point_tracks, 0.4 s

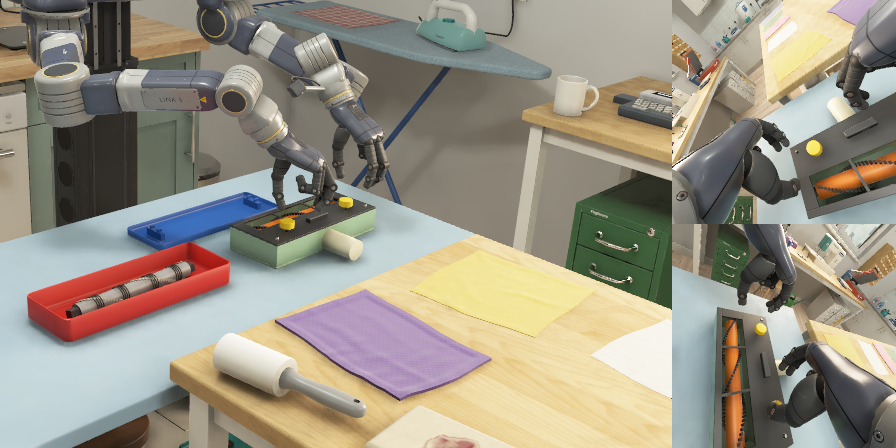R -63 -38 1833, -6 92 39, 98 -3 21, 50, tips 15 14 125, 24 79 125, 6 79 125, -10 40 66, -22 39 59. L 37 -90 1963, -6 92 39, -83 -26 50, 50, tips 15 -15 124, 24 -79 126, 6 -79 125, -10 -40 66, -21 -39 59. Base. Camera 768, 7 -92 -38
0: (302.3, 136.4, 1.786)
1: (279.6, 201.8, 1.826)
2: (318.9, 200.9, 1.841)
3: (0.015, 0.014, 0.125)
4: (0.024, 0.079, 0.125)
5: (0.006, 0.079, 0.125)
6: (-0.010, 0.040, 0.066)
7: (-0.022, 0.039, 0.059)
10: (359.1, 113.9, 1.917)
11: (339.1, 170.8, 1.980)
12: (370.1, 179.7, 1.946)
13: (0.015, -0.015, 0.124)
14: (0.024, -0.079, 0.126)
15: (0.006, -0.079, 0.125)
16: (-0.010, -0.040, 0.066)
17: (-0.021, -0.039, 0.059)
base: (0.000, 0.000, 0.000)

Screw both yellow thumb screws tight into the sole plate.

0: (292.3, 139.8, 1.768)
1: (272.9, 209.5, 1.792)
2: (303.8, 201.3, 1.837)
4: (0.023, 0.080, 0.125)
5: (0.006, 0.080, 0.125)
6: (-0.010, 0.040, 0.065)
7: (-0.021, 0.039, 0.059)
10: (351.3, 121.1, 1.887)
11: (328.1, 181.4, 1.936)
12: (365.6, 185.1, 1.930)
13: (0.015, -0.014, 0.124)
16: (-0.009, -0.040, 0.066)
